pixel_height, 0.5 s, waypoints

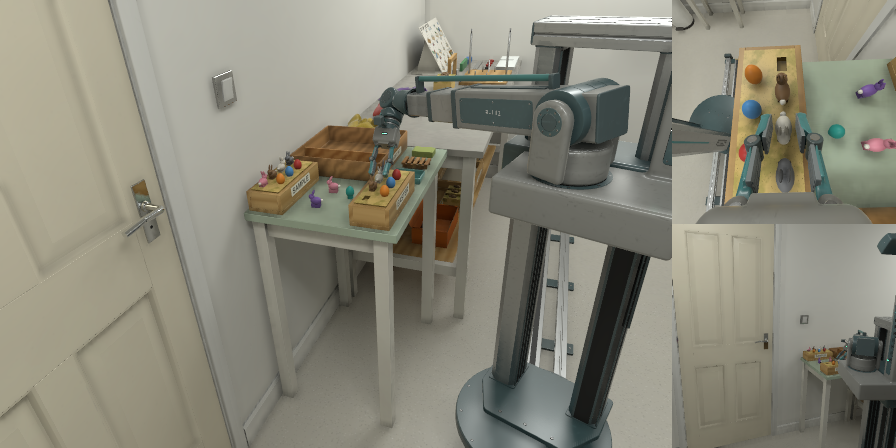R 86 578 1331, -28 71 -64, -92 -1 39, 30. Base. Camera 680, -4 49 87, 100 7 0

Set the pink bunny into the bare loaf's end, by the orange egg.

R369150162518533501509 B500500500
